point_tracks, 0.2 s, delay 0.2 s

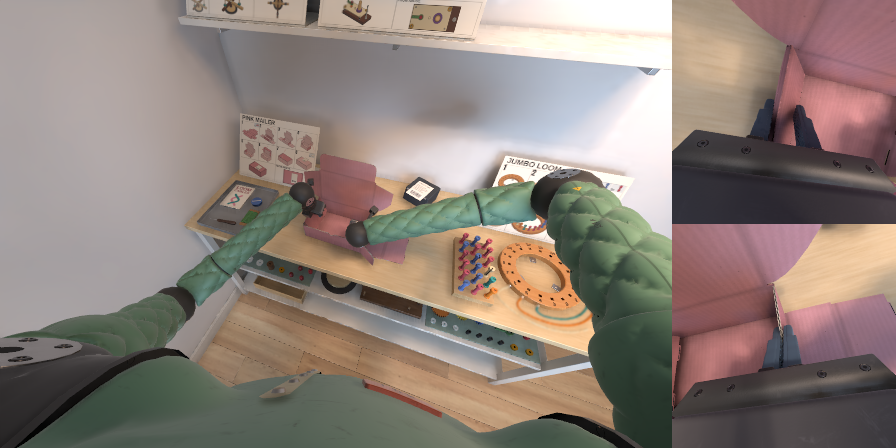R 131 11 955, 27 -11 96, 93 28 -23, 2. L -86 -47 1002, 15 26 95, 93 28 -23, 28. Head 8 50. Camera 800, 0 -63 -77
0: (362.1, 229.5, 0.841)
1: (364.2, 224.8, 0.958)
2: (369.4, 226.3, 0.953)
10: (307.6, 202.5, 0.888)
11: (320.2, 213.5, 0.997)
12: (310.0, 210.5, 1.008)
head: (0.138, 0.878)

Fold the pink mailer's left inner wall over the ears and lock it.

0: (362.1, 230.5, 0.845)
1: (364.2, 226.0, 0.962)
2: (368.9, 227.3, 0.958)
10: (306.2, 205.1, 0.905)
11: (316.7, 215.3, 1.015)
12: (310.6, 213.5, 1.022)
